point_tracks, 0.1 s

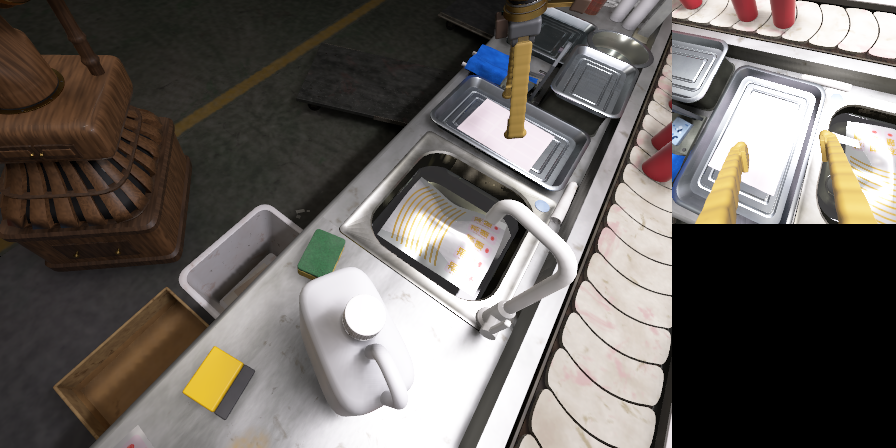R 410 -260 766, 32 56 76, -23 83 -51, 120. Camera 1409, 8 -51 -86
0: (518.0, 61.7, 0.675)
1: (511.4, 91.3, 0.802)
2: (514.3, 131.0, 0.730)

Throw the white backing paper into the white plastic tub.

0: (522.8, 54.5, 0.697)
1: (514.0, 82.8, 0.826)
2: (521.8, 121.4, 0.754)
